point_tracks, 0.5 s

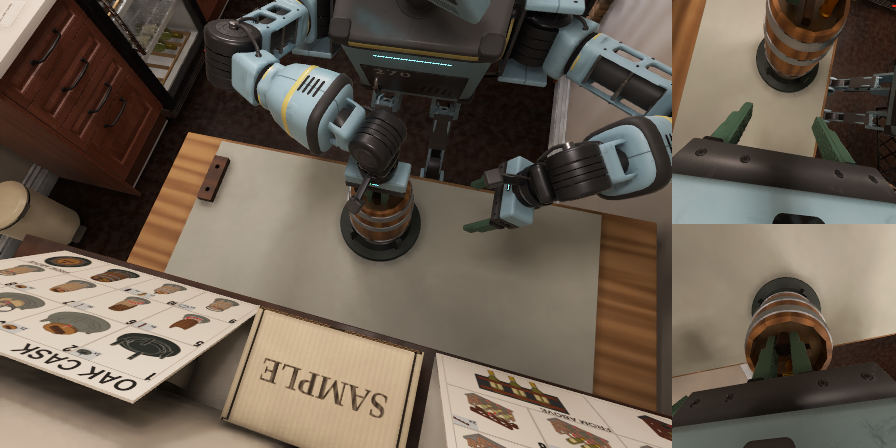R 86 -55 759, 11 35 93, -95 -22 19, 18. L 273 -36 722, -37 18 91, 26 -92 29, 84. Base. Camera 929, -11 -35 -93
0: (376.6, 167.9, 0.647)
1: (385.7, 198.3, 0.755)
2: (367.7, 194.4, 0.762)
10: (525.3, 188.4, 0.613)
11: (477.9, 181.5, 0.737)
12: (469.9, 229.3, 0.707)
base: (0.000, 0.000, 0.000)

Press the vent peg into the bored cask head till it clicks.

0: (376.4, 170.3, 0.654)
1: (381.3, 199.0, 0.764)
2: (371.9, 197.0, 0.768)
10: (525.5, 188.5, 0.613)
11: (478.1, 181.6, 0.737)
12: (470.0, 229.4, 0.707)
